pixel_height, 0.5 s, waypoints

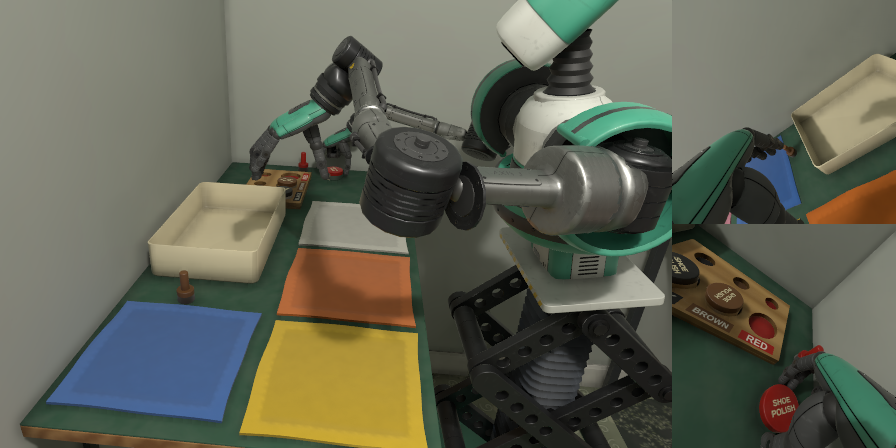R 17 529 1471, 1 100 1, -96 1 28, 60, tips 16 9 124, 23 84 126, 7 84 125, -10 40 66, -22 39 59. L -65 313 851, 0 100 0, 100 0 -2, 96, tips 15 12 123, 21 -106 124, 4 -106 125, -13 -107 122, -28 -104 102. Base. Camera 557, 2 44 90, 100 -4 0

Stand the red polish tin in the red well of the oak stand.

R333168028500500500475t500521498i500489499m500488498r500500497l501501498 L291170244 B500500500
